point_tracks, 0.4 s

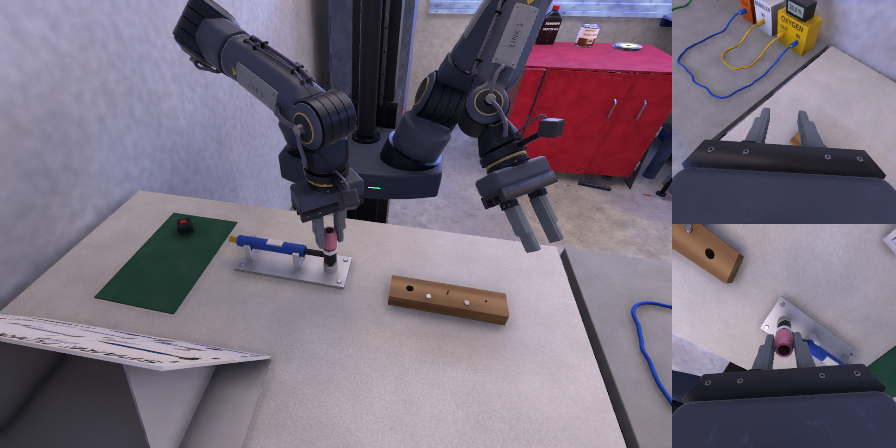R -12 24 622, 2 75 66, -89 31 -33, 26. L 318 23 530, 36 92 -14, -90 30 -32, 40. Base. Camera 519, -2 -76 -65
0: (326.0, 181.0, 0.543)
1: (339.8, 232.1, 0.630)
2: (316.9, 240.4, 0.615)
10: (508.1, 167.9, 0.547)
11: (527.3, 244.1, 0.520)
12: (554.6, 232.1, 0.539)
base: (0.000, 0.000, 0.000)

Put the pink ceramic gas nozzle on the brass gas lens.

0: (326.0, 182.5, 0.545)
1: (333.8, 238.1, 0.622)
2: (323.1, 236.6, 0.626)
